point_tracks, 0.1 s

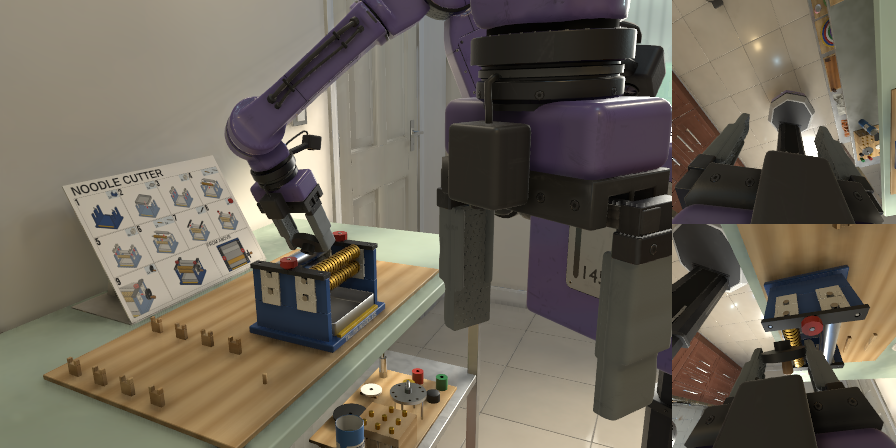R -42 26 915, 36 78 52, -82 0 57, 56. L 103 60 294, 4 96 26, -46 -21 86, 94. Base. Camera 456, -4 -96 -26
0: (278.9, 178.5, 0.853)
1: (328.3, 239.1, 0.894)
2: (290.9, 238.5, 0.937)
10: (545.5, 103.4, 0.262)
11: (461.3, 301.5, 0.343)
12: (633.6, 388.2, 0.245)
base: (0.000, 0.000, 0.000)

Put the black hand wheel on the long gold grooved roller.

0: (299.7, 166.3, 0.903)
1: (339.3, 229.9, 0.933)
2: (307.9, 230.1, 0.972)
10: (547.7, 102.6, 0.263)
11: (462.7, 300.8, 0.343)
12: (635.5, 387.3, 0.245)
